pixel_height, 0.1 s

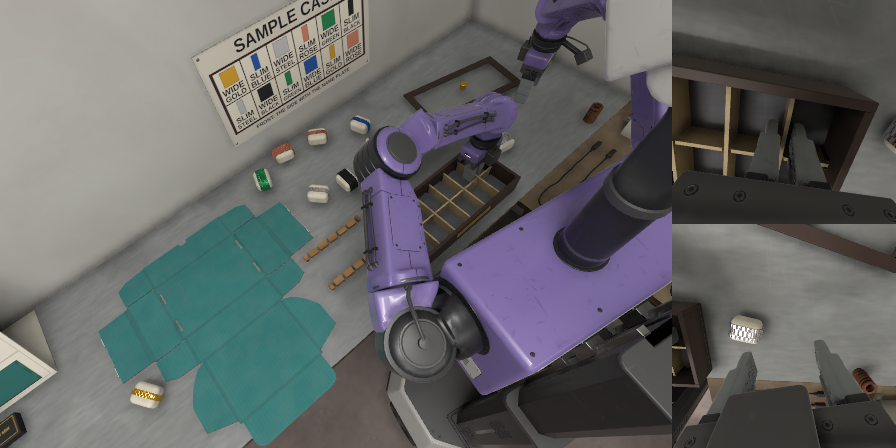R 423 693 782, 0 100 0, 59 0 81, 66. L 280 811 614, -1 100 0, 77 0 64, 15. Base. Camera 846, -8 86 51, 100 10 0

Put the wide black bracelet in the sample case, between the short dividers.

R526088152 L471170042500500500500 B500500500
